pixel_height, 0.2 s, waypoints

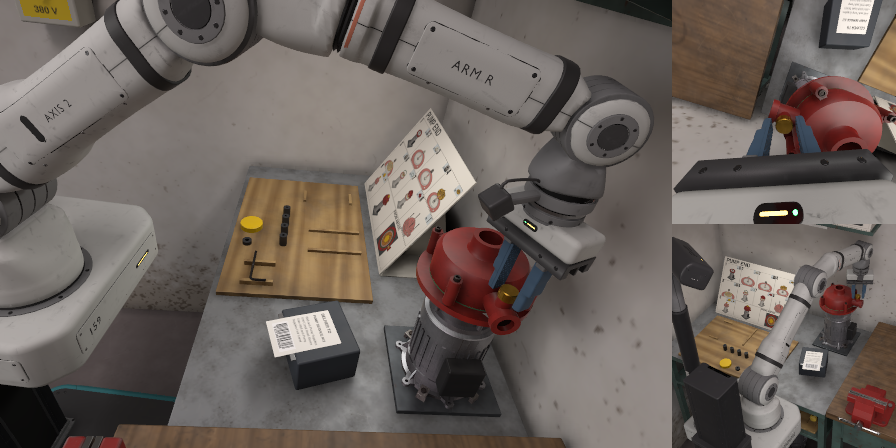R 259 341 370, 0 100 1, -44 -1 90, 32. Base. Camera 637, 6 58 81, 99 -11 0

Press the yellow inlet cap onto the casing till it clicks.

R497259326500486500534 B500500500
